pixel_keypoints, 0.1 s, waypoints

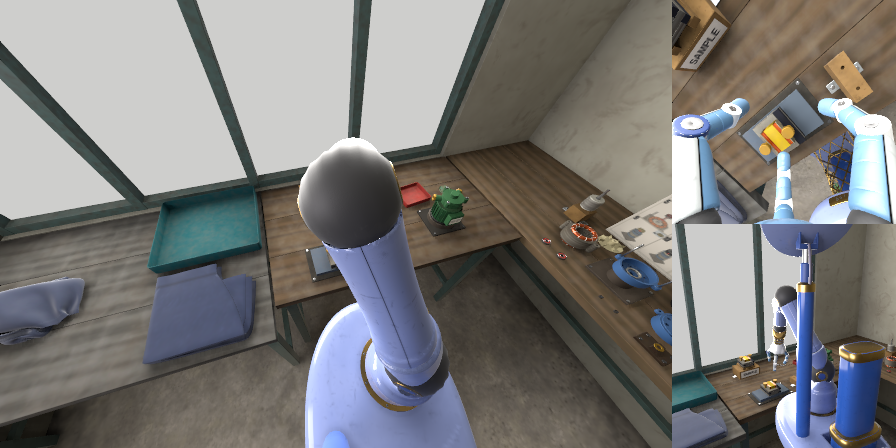R 61 -10 756, -2 40 92, 56 76 -32, 88, tips 0 -52 147, 45 25 147, -45 26 147. Base. Camera 755, 0 -61 -79

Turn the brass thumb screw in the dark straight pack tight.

R532449471517439470534485506t500500500i501500500m499500500 B500500500
